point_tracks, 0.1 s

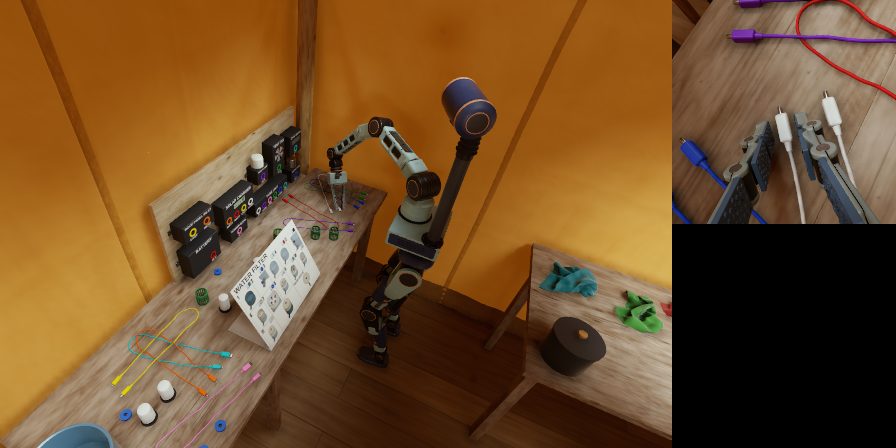R 18 -99 1982, 8 98 18, -95 13 -27, 26. Base. Camera 1271, 9 -74 -67
0: (336.5, 182.8, 1.960)
1: (342.3, 204.3, 1.988)
2: (334.3, 205.3, 1.976)
base: (0.000, 0.000, 0.000)

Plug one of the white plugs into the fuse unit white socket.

0: (336.7, 182.5, 1.961)
1: (340.2, 204.3, 1.985)
2: (336.7, 204.7, 1.980)
